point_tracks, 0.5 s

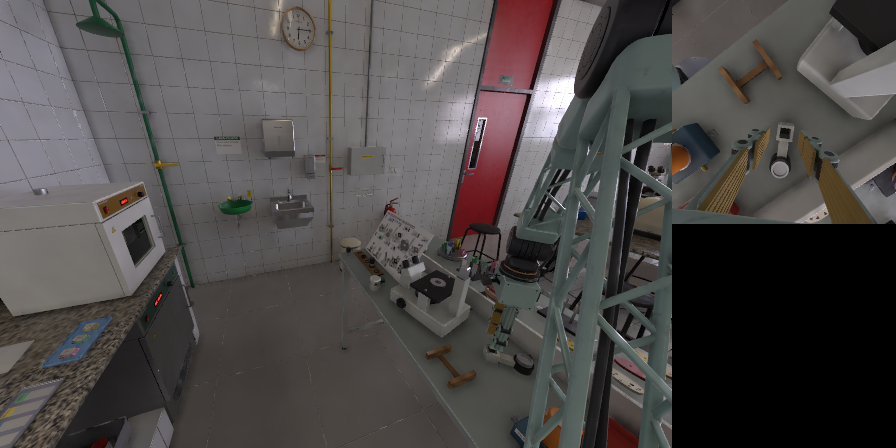R 525 368 737, -1 93 36, 43 -33 84, 56. Base. Camera 713, 0 -93 -37
0: (504.9, 305.6, 0.694)
1: (496.8, 343.8, 0.705)
2: (492.7, 326.4, 0.769)
base: (0.000, 0.000, 0.000)

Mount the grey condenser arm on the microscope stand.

0: (503.1, 311.8, 0.703)
1: (495.4, 349.3, 0.715)
2: (491.4, 331.7, 0.779)
